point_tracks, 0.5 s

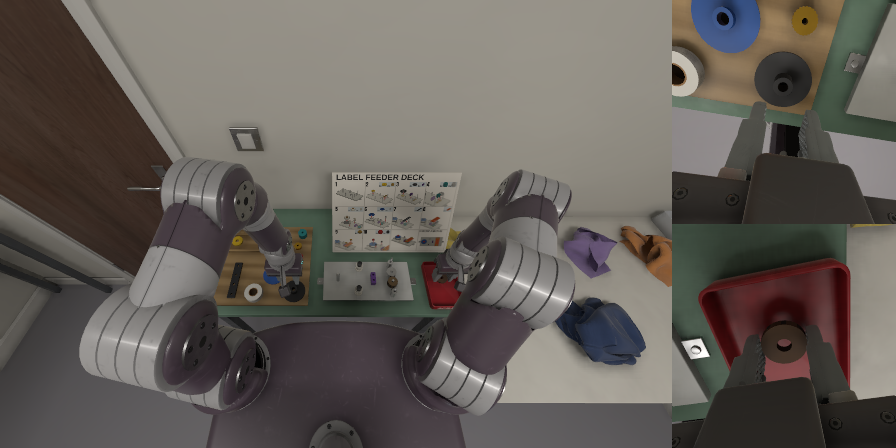R 361 179 856, 0 57 82, 100 -1 1, 39. L -140 167 767, 0 57 82, 100 0 0, 32. Base. Head 0 55. Camera 1689, 0 -57 -82
0: (455.0, 259.7, 0.758)
1: (432.6, 275.7, 0.856)
2: (449.9, 275.5, 0.857)
10: (282.1, 260.2, 0.669)
11: (297.5, 277.8, 0.767)
12: (280.3, 277.8, 0.767)
base: (0.000, 0.000, 0.000)
head: (0.000, 0.961)

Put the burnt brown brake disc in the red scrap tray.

0: (452.9, 262.4, 0.772)
1: (436.7, 277.8, 0.871)
2: (442.5, 277.7, 0.871)
10: (282.1, 260.2, 0.669)
11: (297.5, 277.8, 0.767)
12: (280.3, 277.9, 0.767)
head: (0.002, 0.960)
